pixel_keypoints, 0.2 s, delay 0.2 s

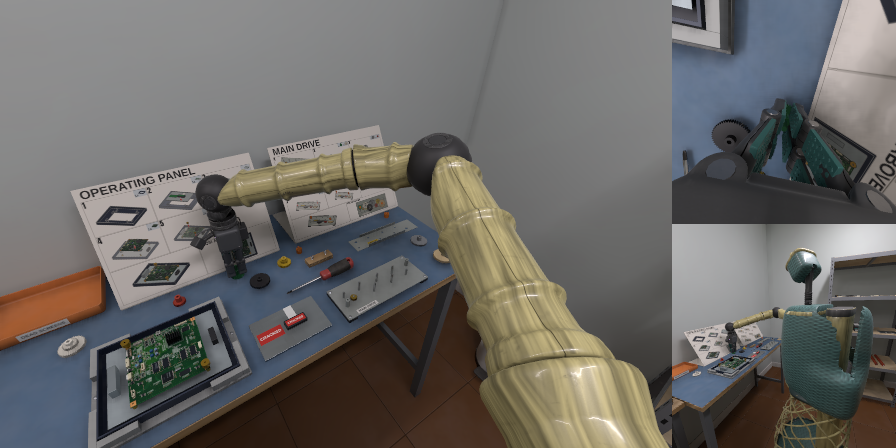R -273 118 823, 0 81 58, -45 -52 73, 8. Base. Head -20 35. Camera 604, 0 -81 -58

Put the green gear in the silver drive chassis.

R389504488400560493398553486 B500500500
